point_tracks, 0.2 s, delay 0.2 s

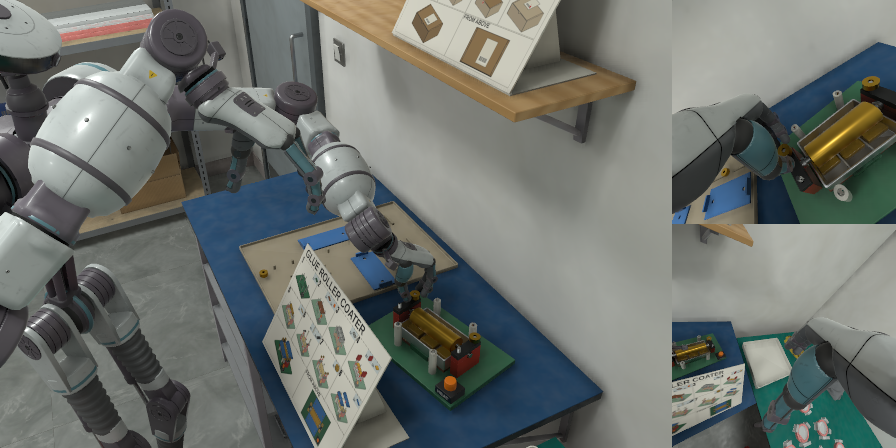R -96 -53 938, 6 82 56, 92 17 -34, 119, tips 21 -14 152, 30 130 154, 6 130 155. L 199 172 1537, 6 83 55, -89 30 -35, 25, tips 21 -36 153, 30 -81 155, 6 -81 154. Base. Camera 1118, -6 -83 -56
0: (262.9, 117.0, 0.871)
1: (233.6, 182.3, 0.962)
2: (313.9, 195.7, 0.915)
3: (0.021, -0.014, 0.152)
4: (0.030, 0.130, 0.154)
5: (0.006, 0.130, 0.155)
10: (414.5, 253.0, 1.470)
11: (406.4, 294.2, 1.529)
12: (421.3, 288.2, 1.545)
13: (0.021, -0.036, 0.153)
14: (0.030, -0.081, 0.155)
15: (0.006, -0.081, 0.154)
base: (0.000, 0.000, 0.000)

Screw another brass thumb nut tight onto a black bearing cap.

0: (262.6, 116.3, 0.872)
1: (233.3, 181.7, 0.963)
2: (313.5, 195.0, 0.915)
10: (414.5, 252.2, 1.470)
11: (406.5, 293.5, 1.529)
12: (421.3, 287.6, 1.544)
13: (0.020, -0.036, 0.153)
14: (0.030, -0.080, 0.154)
15: (0.006, -0.080, 0.154)
